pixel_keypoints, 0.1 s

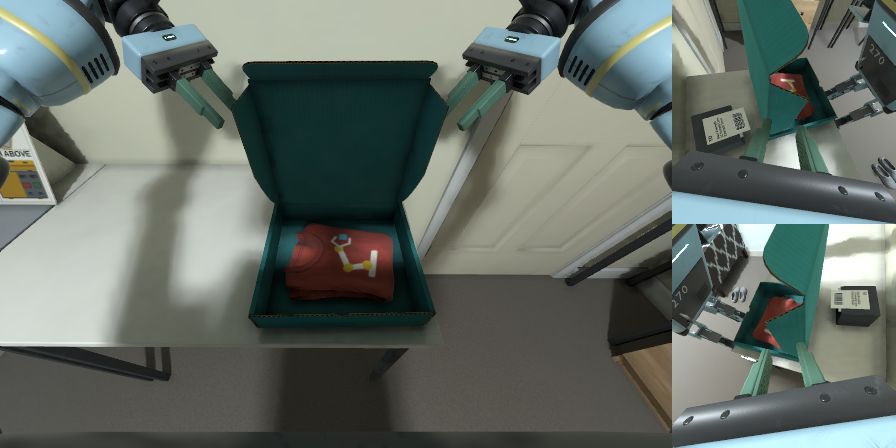R 194 -177 365, -63 71 32, -44 -67 60, 35. L -179 -180 364, 64 70 33, -44 68 -58, 35. Base. Head 0 49. Camera 424, 0 -66 -75

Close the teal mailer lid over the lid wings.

R682231501630347501605328501 L324228500 B500500500
